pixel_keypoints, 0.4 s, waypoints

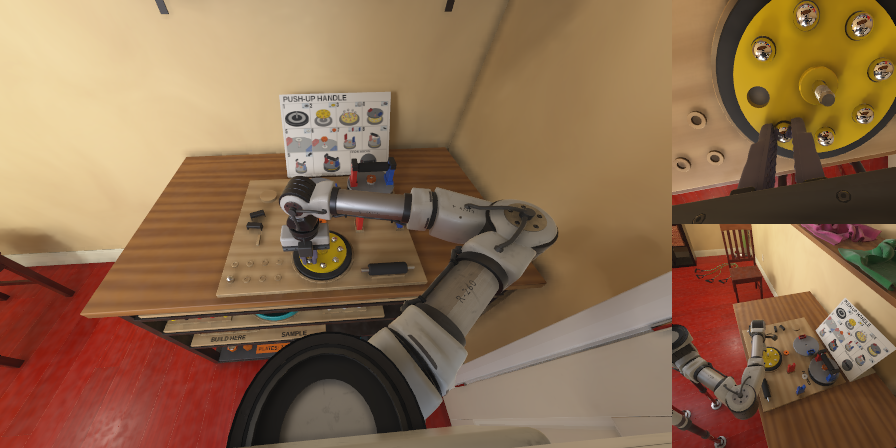R -72 95 608, 0 66 75, 100 -5 4, 15. Base. Head -4 49. Camera 570, 0 -66 -75

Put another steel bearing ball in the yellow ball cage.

R468509498464551499481550499 B499500500
